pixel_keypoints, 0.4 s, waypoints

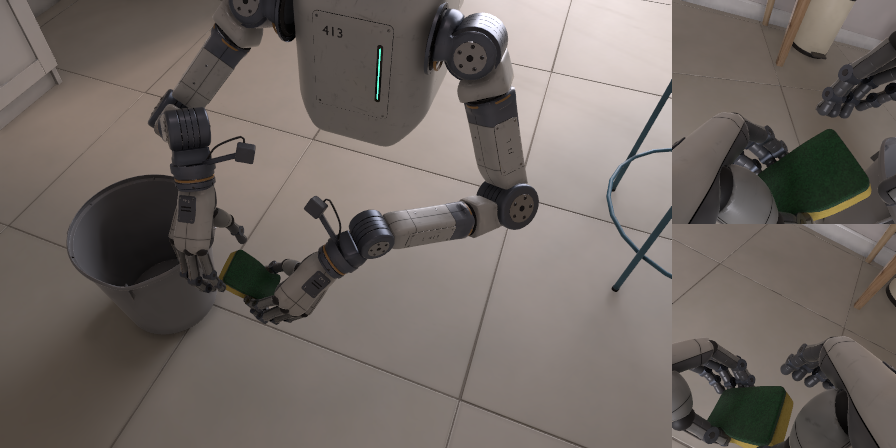R -174 59 869, 33 57 75, -34 82 -47, 76, tips 15 3 125, 21 93 126, 4 95 125, -12 95 122, -27 96 107. L -130 109 914, -72 9 69, 35 -80 48, 46, tips 16 -12 125, 21 -73 126, 4 -72 125, -13 -67 122, -28 -67 109. Camera 1079, -1 -63 -78

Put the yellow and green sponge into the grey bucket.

R365507533414529530389606529t500496500i500501500m500499500r500500500l500500500 L471592500429575496417613504t500493500i500503500m500503499r500502500l500500500
